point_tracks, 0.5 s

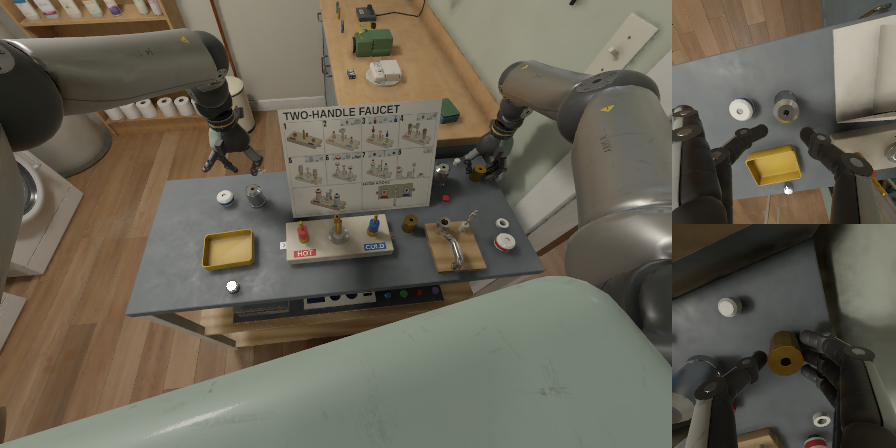R 462 -173 848, 4 54 84, 98 12 -13, 38, tips 0 -29 145, 23 27 147, 0 27 146, -23 27 146. L -251 -148 712, 0 52 86, 98 15 -9, 36, tips 0 28 145, 23 -97 134, 0 -26 146, -23 -97 134. Base. Head -16 58. Camera 670, 0 -53 -85
0: (495.6, 139.7, 0.747)
1: (468.6, 168.7, 0.852)
2: (487.7, 170.4, 0.844)
3: (0.000, -0.029, 0.145)
4: (0.023, 0.027, 0.147)
5: (0.000, 0.027, 0.146)
6: (-0.023, 0.027, 0.146)
10: (226.9, 132.4, 0.609)
11: (252.5, 169.7, 0.709)
12: (232.7, 167.0, 0.714)
13: (0.000, 0.028, 0.145)
14: (0.023, -0.097, 0.134)
15: (0.000, -0.026, 0.146)
16: (-0.023, -0.097, 0.134)
base: (0.000, 0.000, 0.000)
head: (-0.278, 1.012)

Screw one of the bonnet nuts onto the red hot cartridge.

0: (495.6, 139.7, 0.747)
1: (472.1, 169.0, 0.850)
2: (484.1, 170.1, 0.845)
3: (0.000, -0.004, 0.135)
4: (0.023, 0.016, 0.142)
5: (0.000, 0.015, 0.142)
6: (-0.023, 0.015, 0.143)
10: (226.9, 132.4, 0.609)
11: (252.5, 169.7, 0.709)
12: (232.7, 167.0, 0.715)
14: (0.023, -0.101, 0.131)
16: (-0.023, -0.101, 0.131)
head: (-0.276, 1.011)
